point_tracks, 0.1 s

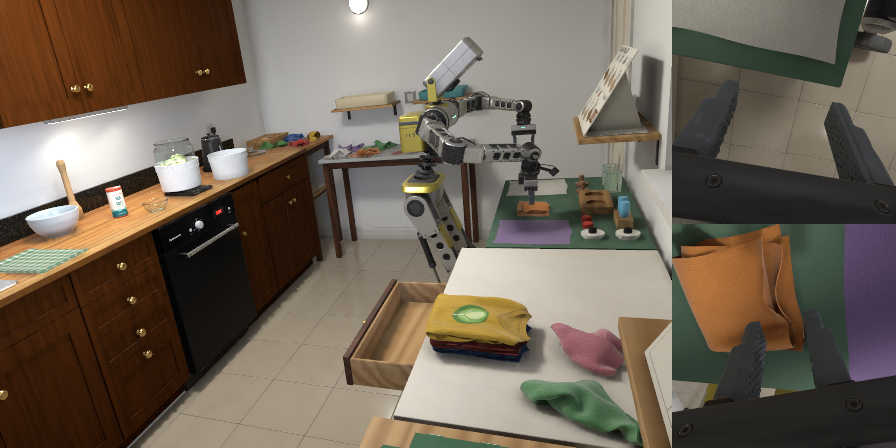R 764 -99 1975, 24 79 56, -30 61 -73, 30. L 918 -362 2472, 5 99 13, -91 0 41, 66. Base. Camera 1501, -14 -94 -31
0: (529.9, 171.6, 1.908)
1: (530.8, 194.1, 1.994)
2: (530.5, 201.4, 1.957)
10: (522.7, 124.0, 2.457)
11: (513.5, 149.5, 2.490)
12: (532.2, 148.5, 2.454)
base: (0.000, 0.000, 0.000)

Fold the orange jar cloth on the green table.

0: (530.3, 169.9, 1.924)
1: (531.0, 193.2, 2.007)
2: (530.8, 200.0, 1.969)
10: (522.7, 124.0, 2.457)
11: (513.5, 149.5, 2.490)
12: (532.3, 148.5, 2.455)
